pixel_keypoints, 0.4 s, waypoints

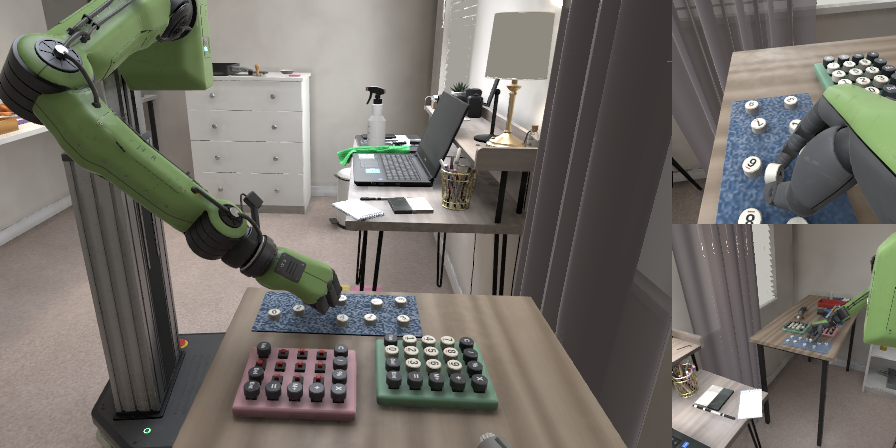R -19 122 780, 26 56 79, 90 16 -41, 8, tips 16 29 124, 16 60 126, 7 44 68, -10 42 60. Base. Camera 434, 1 -93 -37

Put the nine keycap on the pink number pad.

R466566508483616504494621509t499505499i501496499m500500500r500500500 B500500500
